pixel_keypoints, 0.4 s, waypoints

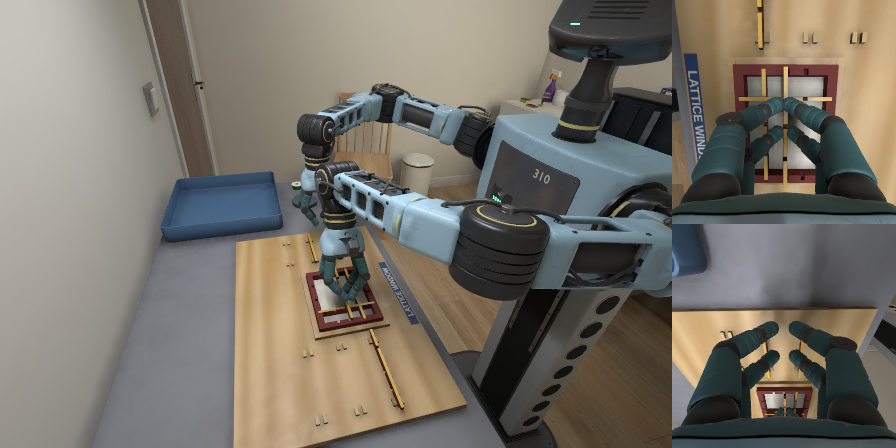R -43 -18 845, 1 88 48, 97 -12 20, 9, tips 19 -13 131, 19 13 131, -19 13 131, -19 -13 131. L 18 133 654, 7 97 23, -97 12 -20, 0, tips 19 5 131, 19 -8 131, -19 -7 132, -19 10 131. Base. Camera 518, 2 -84 -55

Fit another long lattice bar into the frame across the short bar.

R481422500478489501487487499t500500500i500500500m500500500r500500500 L504513499t500498499i500503498m500506498r500494498 B500500500
